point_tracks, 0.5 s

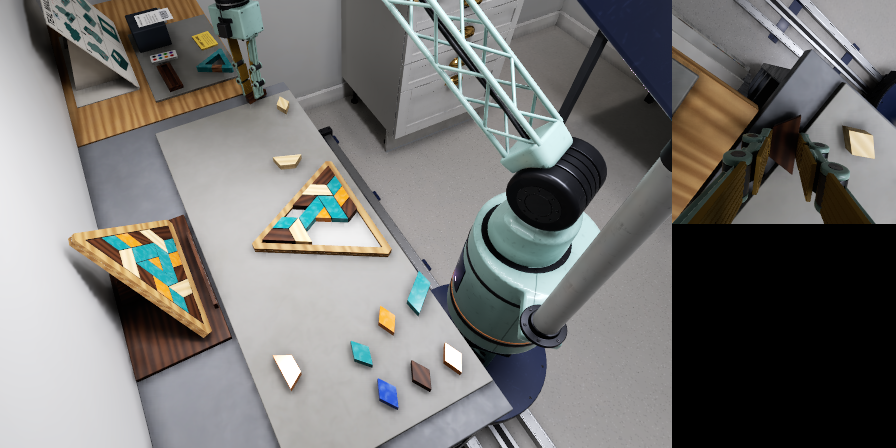R -252 -409 1384, 9 75 66, 83 31 -47, 33. Base. Camera 926, -1 -58 -81
0: (242.1, 47.3, 1.305)
1: (244.7, 85.5, 1.396)
2: (257.6, 88.6, 1.372)
base: (0.000, 0.000, 0.000)

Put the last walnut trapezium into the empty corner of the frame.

0: (242.2, 39.8, 1.283)
1: (245.7, 79.5, 1.372)
2: (257.0, 81.6, 1.354)
